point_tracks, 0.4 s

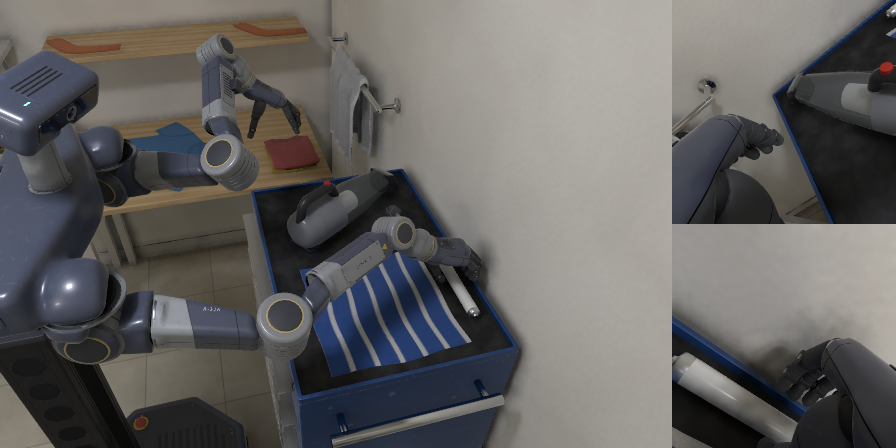R 270 112 1163, 26 70 67, 93 -36 1, 44, tips 15 17 124, 21 76 126, 4 76 125, -12 77 122, -28 79 110. L -158 -235 1290, 0 77 64, -97 15 -19, 96, tips 15 12 123, 21 -106 124, 4 -106 125, -13 -107 122, -28 -104 102. Base. Camera 1826, 0 -77 -64
0: (447.0, 236.2, 1.083)
1: (439.9, 276.9, 1.163)
2: (465.8, 266.8, 1.164)
3: (0.015, 0.017, 0.124)
4: (0.021, 0.076, 0.126)
5: (0.004, 0.076, 0.125)
6: (-0.012, 0.077, 0.122)
7: (-0.028, 0.079, 0.110)
10: (269.1, 86.1, 1.213)
11: (250.0, 133.2, 1.279)
12: (295.3, 127.8, 1.301)
13: (0.015, 0.012, 0.123)
14: (0.021, -0.106, 0.124)
15: (0.004, -0.106, 0.125)
16: (-0.013, -0.107, 0.122)
17: (-0.028, -0.104, 0.102)
base: (0.000, 0.000, 0.000)

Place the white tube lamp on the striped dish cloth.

0: (446.4, 239.6, 1.089)
1: (439.4, 279.8, 1.169)
2: (465.2, 269.7, 1.170)
4: (0.021, 0.077, 0.126)
7: (-0.027, 0.079, 0.110)
